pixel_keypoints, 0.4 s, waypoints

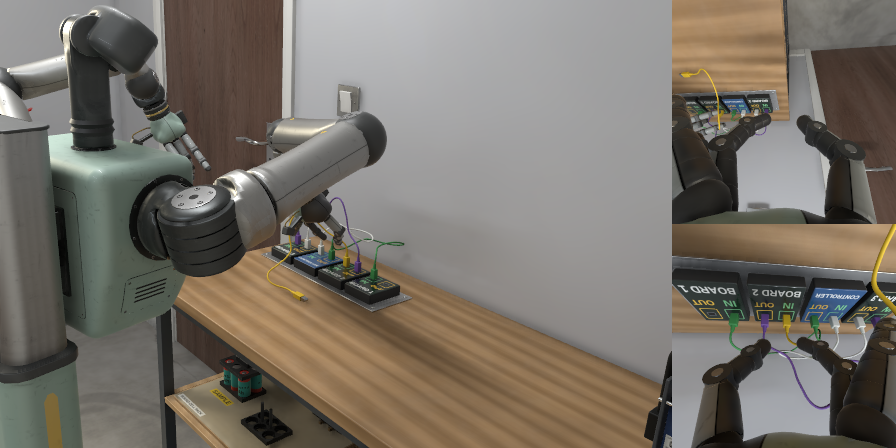R -16 31 1609, 36 65 67, -76 -22 61, 30, tips 0 -25 145, 23 99 133, 0 23 147, -23 103 129. L -375 -144 1679, 34 80 49, -52 -28 81, 29, tips 0 24 145, 23 -102 129, 0 -23 146, -23 -99 132. Base. Camera 1427, 4 -95 -30

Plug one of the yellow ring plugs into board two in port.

R472456485490524478471521470t500500500i500503497m500499500r500499500 L329351500348410502355417498t500500500i500501500m500500500r500497497 B500500500
